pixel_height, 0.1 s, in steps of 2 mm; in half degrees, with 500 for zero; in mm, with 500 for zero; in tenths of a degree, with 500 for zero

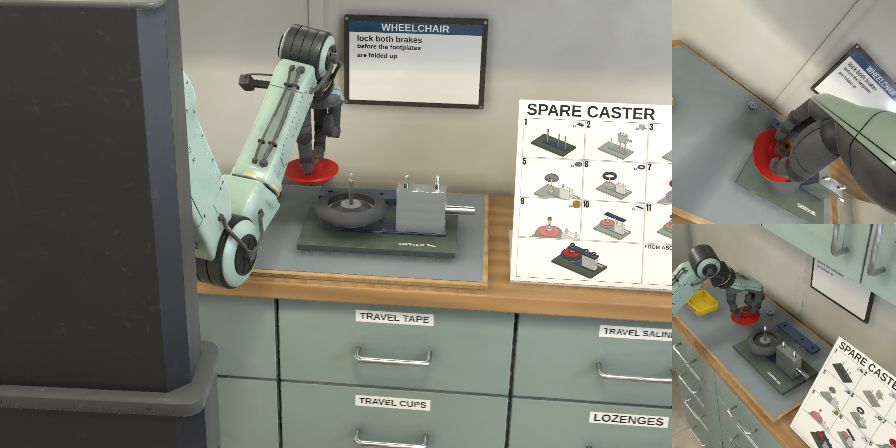R -47 718 1745, 1 100 4, 13 -4 99, 31, tips 19 29 149, 31 78 151, 8 80 150, -14 51 68. Base. Camera 1788, 0 43 90, 100 0 0

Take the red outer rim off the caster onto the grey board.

R286176520500500500485t501510498i499495498m500495499 B500500500
